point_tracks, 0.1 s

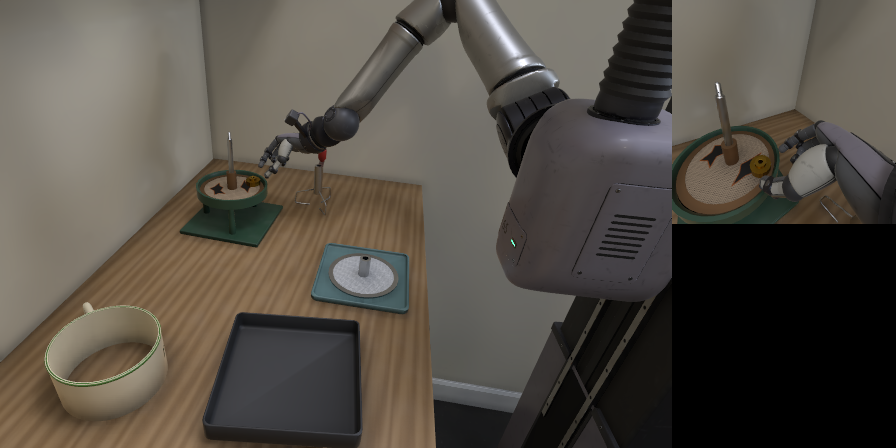R -151 -120 905, -66 74 16, -38 -51 77, 24, tips 12 14 104, 13 65 106, 6 36 62, -8 34 55. Base. Camera 1359, 7 -85 -52
0: (300.8, 123.6, 0.886)
1: (267.2, 171.3, 0.888)
2: (262.0, 163.0, 0.922)
3: (0.012, 0.014, 0.104)
4: (0.013, 0.065, 0.106)
5: (0.006, 0.036, 0.062)
6: (-0.008, 0.034, 0.055)
base: (0.000, 0.000, 0.000)

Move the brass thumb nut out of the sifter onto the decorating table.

0: (300.8, 123.5, 0.890)
1: (268.2, 171.5, 0.890)
2: (262.2, 163.2, 0.924)
3: (0.013, 0.014, 0.104)
